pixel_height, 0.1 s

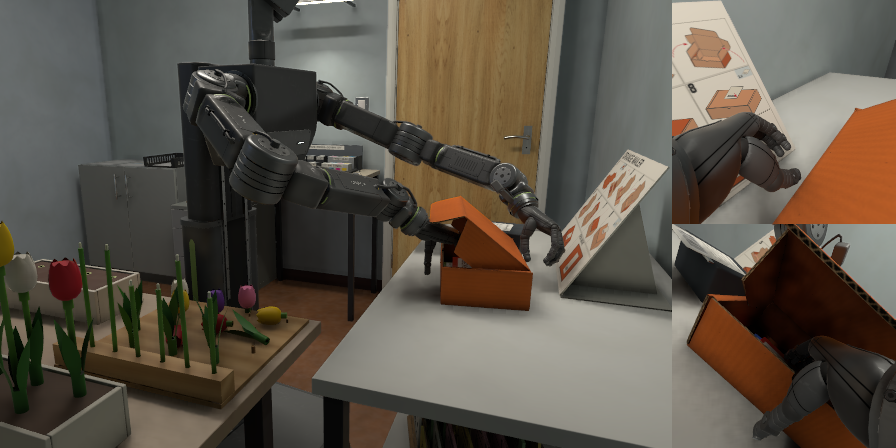R 244 324 999, 26 97 3, 96 -26 -9, 81, tips 13 -10 103, 17 89 104, 3 90 105, -10 90 102, -24 88 86. L 416 298 968, -27 86 -43, -78 7 62, 25, tips 13 -20 104, 18 -58 105, 4 -58 105, -10 -59 102, -24 -60 92. Base. Camera 413, 0 23 97, 100 0 0

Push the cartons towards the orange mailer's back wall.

R450261097t500500500i500500500m500499501l500500500 L537257115500500500499t500501500i500500500m500500500r500500500l500500500 B500500500
